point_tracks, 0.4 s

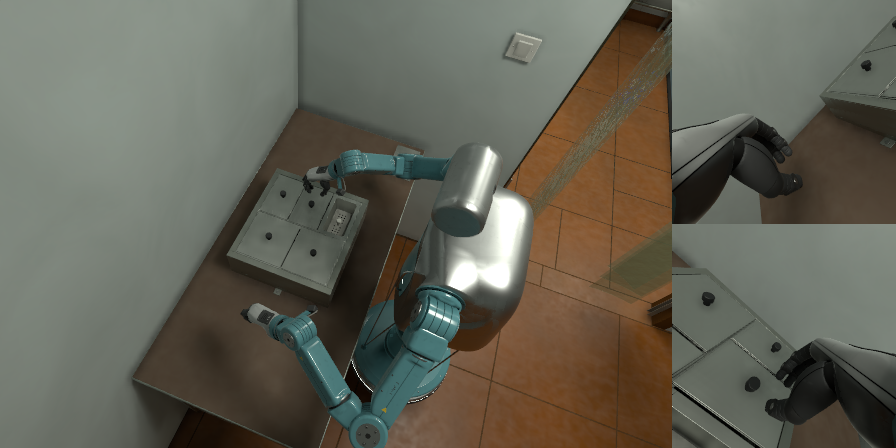R -70 -115 1510, -9 52 85, -92 -36 12, 30, tips 15 24 124, 22 69 126, 4 69 125. L -220 279 1238, -25 41 88, 84 54 -1, 28, tips 15 -25 125, 22 -69 125, 4 -69 126. Base. Camera 1426, 7 -51 -86
0: (316.9, 168.9, 1.408)
1: (321.7, 192.8, 1.507)
2: (308.6, 187.7, 1.513)
3: (0.015, 0.024, 0.124)
4: (0.022, 0.069, 0.126)
5: (0.004, 0.069, 0.125)
10: (262.6, 310.6, 1.132)
11: (265.5, 324.7, 1.237)
12: (251.4, 315.5, 1.238)
13: (0.015, -0.025, 0.125)
14: (0.022, -0.069, 0.125)
15: (0.004, -0.069, 0.126)
base: (0.000, 0.000, 0.000)

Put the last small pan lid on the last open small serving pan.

0: (331.6, 151.5, 1.473)
1: (336.7, 176.2, 1.569)
2: (323.7, 172.4, 1.576)
10: (262.6, 310.4, 1.133)
11: (265.6, 324.5, 1.238)
12: (251.4, 315.4, 1.238)
